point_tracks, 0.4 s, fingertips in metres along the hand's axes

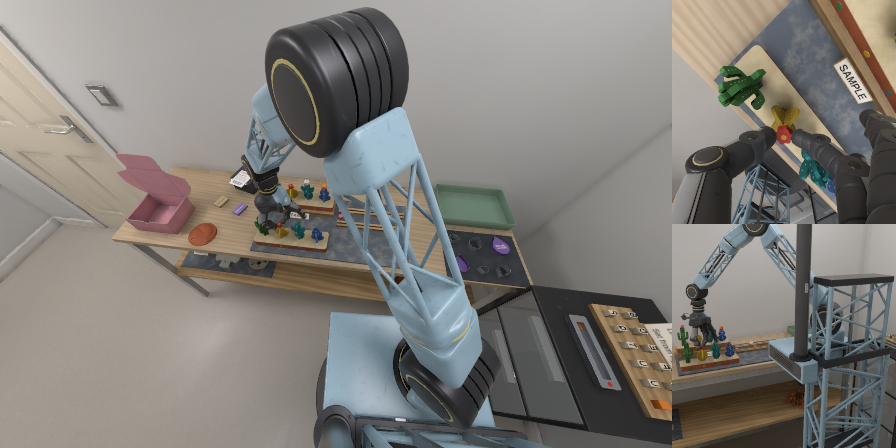R -223 -7 870, -2 60 80, 77 -50 40, 16, tips 0 -21 175, 30 95 176, 0 19 177, -30 95 176. Camera 1650, 0 -59 -81
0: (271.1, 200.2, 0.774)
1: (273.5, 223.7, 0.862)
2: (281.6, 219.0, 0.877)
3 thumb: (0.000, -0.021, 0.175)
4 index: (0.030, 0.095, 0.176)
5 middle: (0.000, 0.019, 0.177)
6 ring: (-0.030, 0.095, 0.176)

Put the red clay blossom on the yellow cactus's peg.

0: (271.5, 202.0, 0.781)
1: (275.5, 224.0, 0.873)
2: (280.2, 221.3, 0.881)
3 thumb: (0.000, -0.015, 0.173)
5 middle: (0.000, 0.009, 0.174)
